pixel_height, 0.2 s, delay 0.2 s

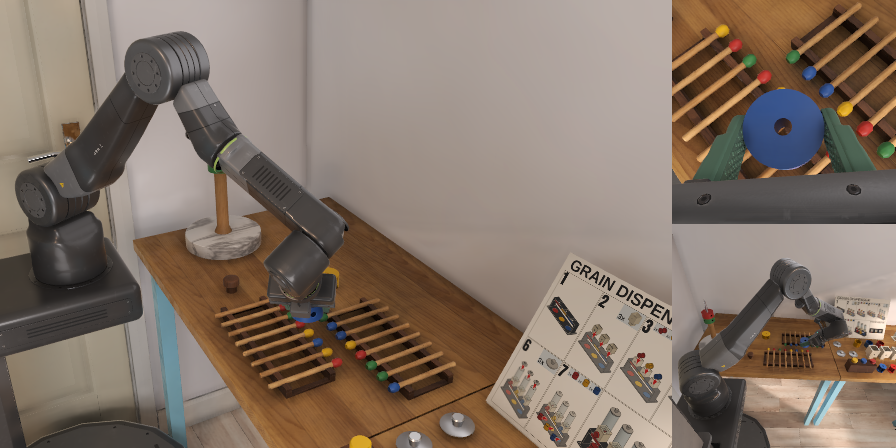R -36 664 1023, 6 74 67, 100 0 -9, 57. Camera 800, 1 44 90, 100 -2 0

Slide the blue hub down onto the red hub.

R284245201500480500488
